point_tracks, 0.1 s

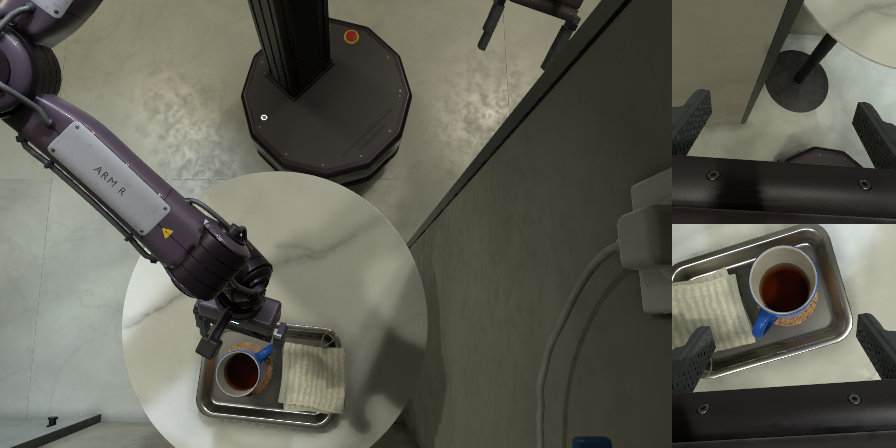R -152 185 847, -13 61 78, -95 -30 7, 110. L 307 -292 904, -29 80 53, -96 -25 -16, 110. Camera 1773, -1 -18 -98
0: (239.2, 301.7, 0.753)
1: (278.2, 351.4, 0.842)
2: (201.7, 326.1, 0.851)
10: (551.0, -21.4, 0.841)
11: (480.4, 40.3, 0.893)
12: (549.1, 63.1, 0.914)

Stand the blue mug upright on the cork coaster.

0: (239.2, 299.6, 0.750)
1: (278.3, 349.5, 0.839)
2: (201.5, 324.0, 0.848)
10: (550.8, -21.2, 0.841)
11: (480.3, 40.6, 0.893)
12: (549.0, 63.3, 0.914)
